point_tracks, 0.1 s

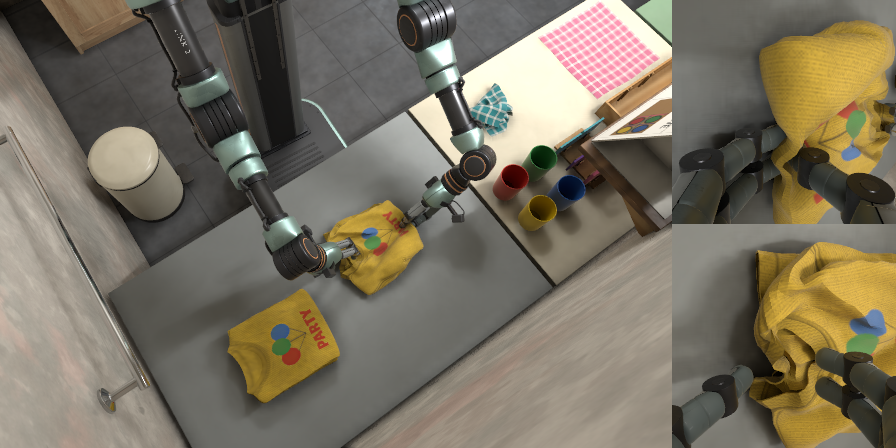R 11 85 1191, 38 8 92, 77 -58 -26, 44, tips 0 -31 146, 12 30 147, -12 30 147. L 176 -4 1241, -59 57 57, -62 13 -77, 0, tips 0 8 147, 12 -6 148, -12 -6 149. Base. Camera 1197, 1 -33 -94
0: (319.0, 257.6, 1.080)
1: (329.1, 266.1, 1.199)
2: (349.9, 251.0, 1.182)
3: (0.000, -0.031, 0.146)
4: (0.012, 0.030, 0.147)
5: (-0.012, 0.030, 0.147)
10: (440.4, 192.4, 1.173)
11: (403.9, 222.1, 1.233)
12: (408.0, 221.1, 1.249)
13: (0.000, 0.008, 0.147)
14: (0.012, -0.006, 0.148)
15: (-0.012, -0.006, 0.149)
base: (0.000, 0.000, 0.000)

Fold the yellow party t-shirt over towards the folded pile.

0: (323.8, 253.8, 1.073)
1: (329.1, 265.3, 1.192)
2: (351.1, 250.1, 1.181)
4: (0.012, 0.031, 0.147)
5: (-0.012, 0.031, 0.147)
13: (0.000, -0.009, 0.139)
14: (0.012, 0.007, 0.142)
15: (-0.012, 0.010, 0.142)
